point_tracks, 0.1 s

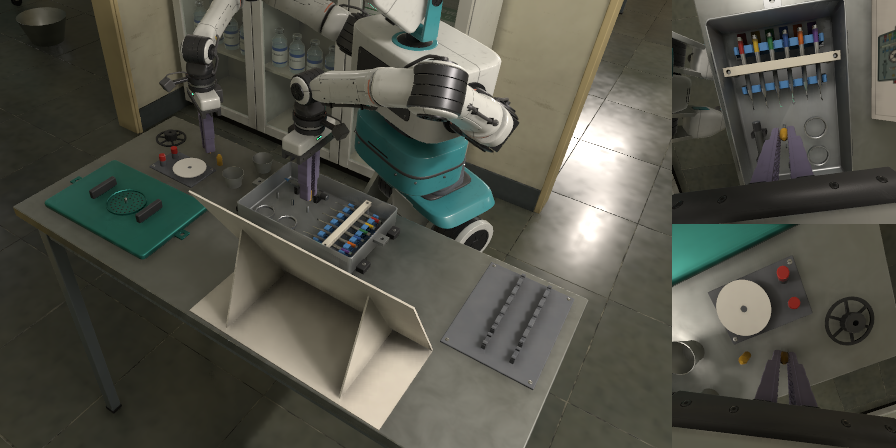R -327 -202 1482, -5 75 66, -45 -61 65, 13. L -62 -72 1290, -5 75 66, -55 53 -65, 13. Base. Camera 1714, 5 -75 -66
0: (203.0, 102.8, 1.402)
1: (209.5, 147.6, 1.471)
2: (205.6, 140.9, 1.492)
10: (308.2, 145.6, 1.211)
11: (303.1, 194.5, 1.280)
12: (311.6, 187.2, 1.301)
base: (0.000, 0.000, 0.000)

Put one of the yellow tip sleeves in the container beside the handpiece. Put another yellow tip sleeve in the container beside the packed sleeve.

0: (203.0, 102.8, 1.403)
1: (208.8, 146.3, 1.476)
2: (206.4, 142.3, 1.489)
10: (308.1, 151.4, 1.222)
11: (304.3, 198.0, 1.295)
12: (309.6, 193.5, 1.308)
